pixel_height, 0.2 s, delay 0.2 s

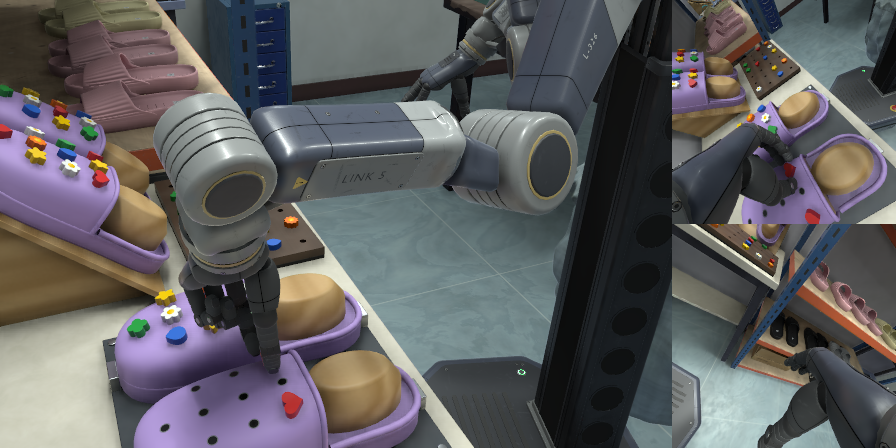R 201 511 1245, 0 100 0, -100 0 -9, 96, tips 15 -12 123, 21 106 124, 4 106 125, -13 107 122, -28 104 102. L -61 424 490, 20 96 -18, 33 -24 -91, 22, tips 14 -28 125, 24 -64 125, 7 -67 126, -9 -40 61, -21 -40 55. Base. Camera 523, 0 51 86, 100 -1 0

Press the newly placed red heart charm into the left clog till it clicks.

R437122012 L265346099500500500496t501495500i500502500m500505500r499500504l500501505 B500500500
